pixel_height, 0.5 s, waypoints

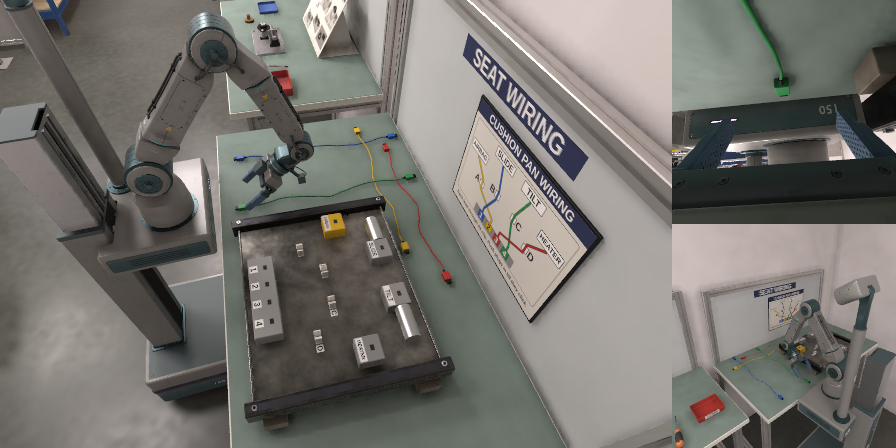R -268 851 837, -74 65 -17, 21 -2 -98, 110. Base. Camera 918, 0 77 64, 100 0 0

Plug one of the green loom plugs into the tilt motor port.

R247192064501499502500 B500500500
